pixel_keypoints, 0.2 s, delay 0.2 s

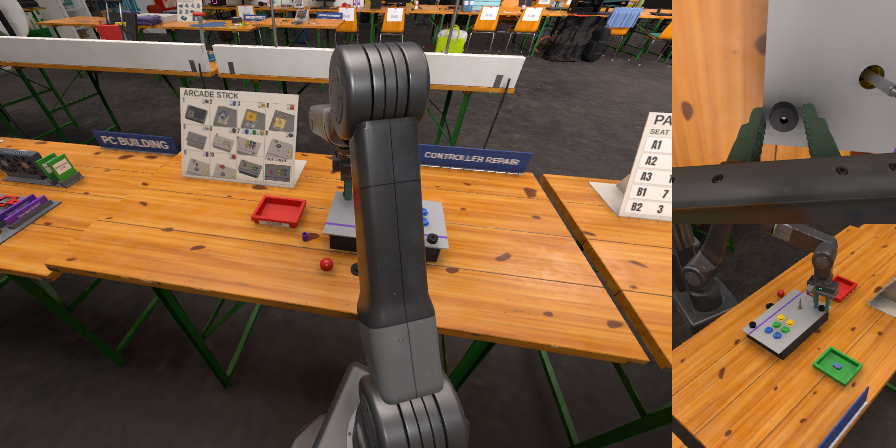R 35 -96 843, 0 75 67, 1 66 -75, 35. Base. Camera 569, 0 -74 -67

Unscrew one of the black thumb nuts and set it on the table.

R512396499513447489507455511
